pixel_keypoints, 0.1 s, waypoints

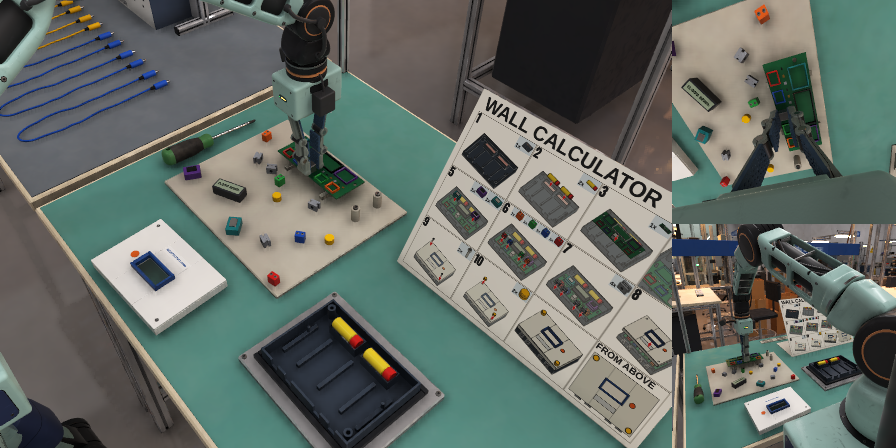R -45 -112 1110, 0 68 73, 76 -48 44, 15. Base. Camera 790, 0 -68 -73

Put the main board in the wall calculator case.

R472313423469409430481399428 B500500500
